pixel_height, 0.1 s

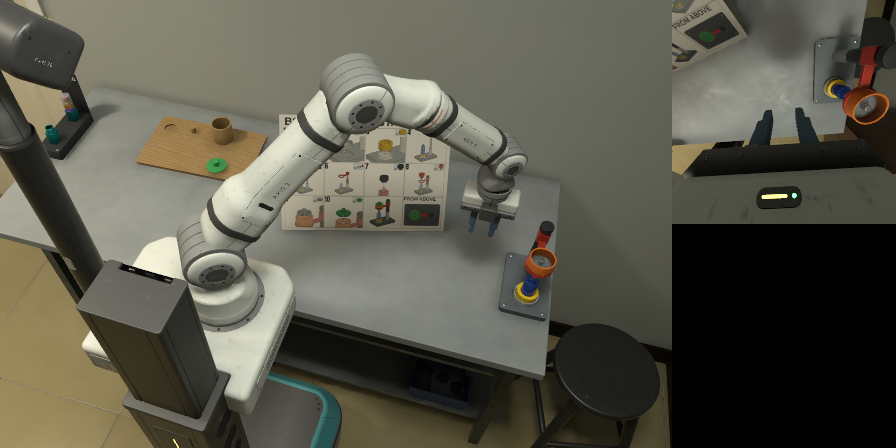R 326 1039 814, 1 100 1, 96 0 -28, 32. Base. Camera 1246, 1 78 62, 100 -1 0

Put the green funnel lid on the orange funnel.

R449218204500500501500 B500500500
